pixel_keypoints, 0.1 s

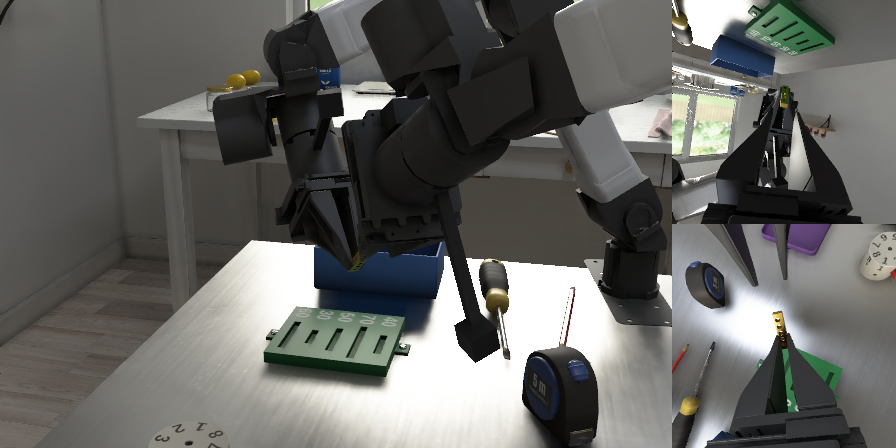R 16 30 716, 22 91 -35, -94 11 -31, 8. L 37 22 651, -27 22 94, -95 9 -30, 24. Camera 375, 0 -95 -32

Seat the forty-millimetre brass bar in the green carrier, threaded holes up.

R489378500526545498506548502 L594497517514542515562535515
